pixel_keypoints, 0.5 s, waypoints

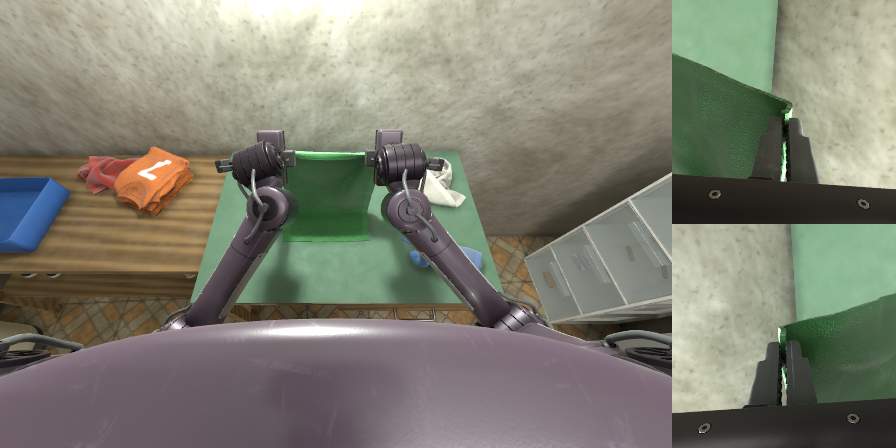R 106 -173 617, -1 -35 94, 0 94 35, 4. L -133 -171 616, -1 -36 93, -1 -93 -36, 4. Base. Head 0 60. Camera 730, 0 -50 -87

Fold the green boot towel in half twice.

R546399599538388586537398580 L440400601449389586450399581 B500500500
